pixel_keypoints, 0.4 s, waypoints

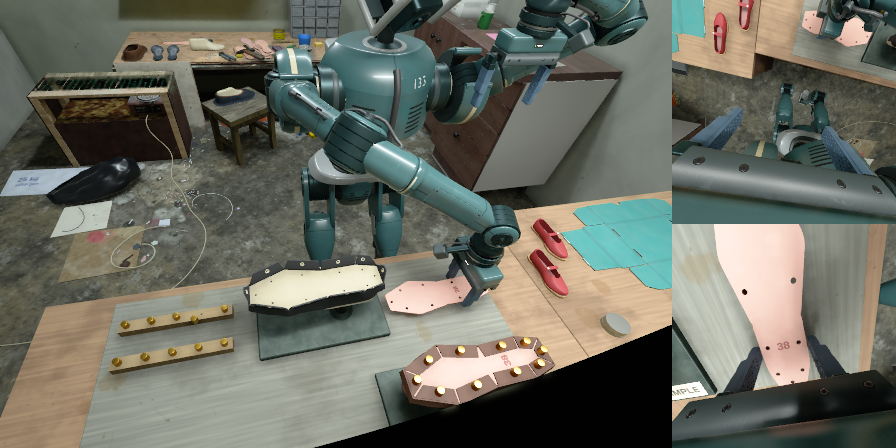R 281 145 731, -6 68 73, -24 -72 65, 64. L 337 -253 646, -7 68 73, -97 12 -20, 110. Base. Camera 1541, 7 -68 -73

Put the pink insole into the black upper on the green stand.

R644541488632612493615569487 L696213500 B500500500
